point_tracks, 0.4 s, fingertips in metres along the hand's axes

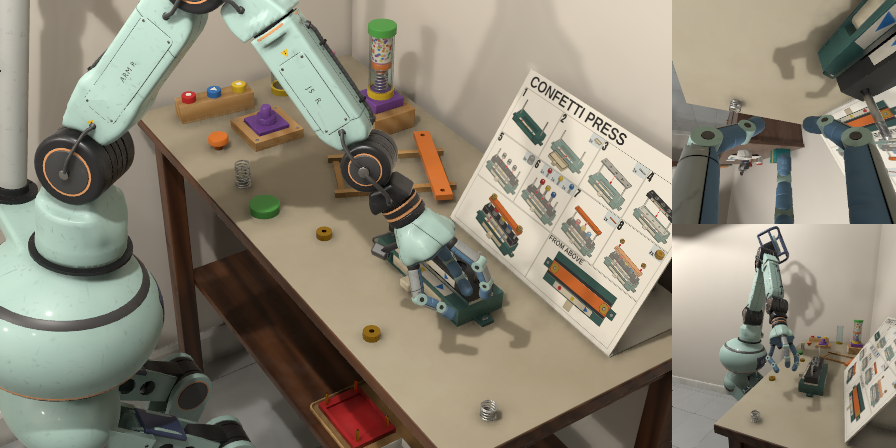R 191 107 1546, 57 79 23, 75 -62 24, 50, tips 0 -33 146, 29 16 147, -28 17 146. Camera 1895, 0 -81 -59
0: (419.6, 231.7, 1.518)
1: (447.2, 310.4, 1.538)
2: (481.4, 280.4, 1.554)
3 thumb: (0.000, -0.033, 0.146)
4 index: (0.029, 0.016, 0.147)
5 middle: (-0.028, 0.017, 0.146)

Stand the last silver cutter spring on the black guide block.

0: (462.0, 269.1, 1.458)
1: (458.0, 353.2, 1.489)
2: (497.5, 333.0, 1.514)
4 index: (0.029, 0.017, 0.147)
5 middle: (-0.029, 0.016, 0.146)
